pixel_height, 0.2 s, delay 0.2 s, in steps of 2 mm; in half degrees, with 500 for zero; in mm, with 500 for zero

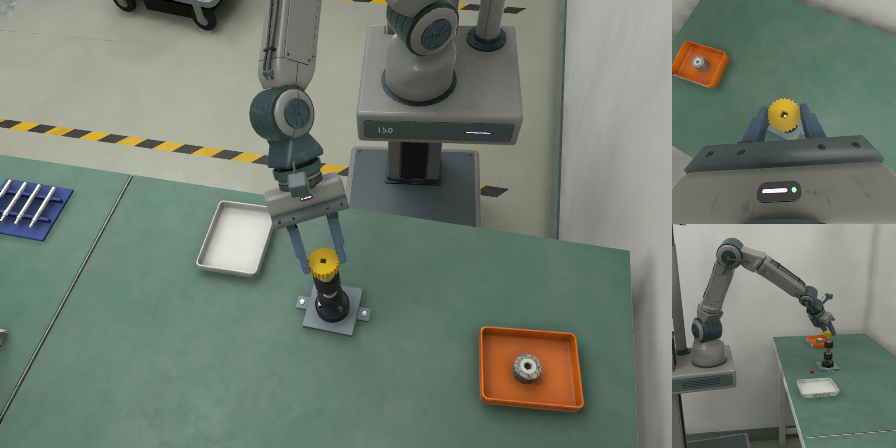R -81 721 401, 18 79 -59, -96 0 -28, 45. Camera 1702, -7 84 54, 100 8 0

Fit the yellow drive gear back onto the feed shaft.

R323266479500500500490
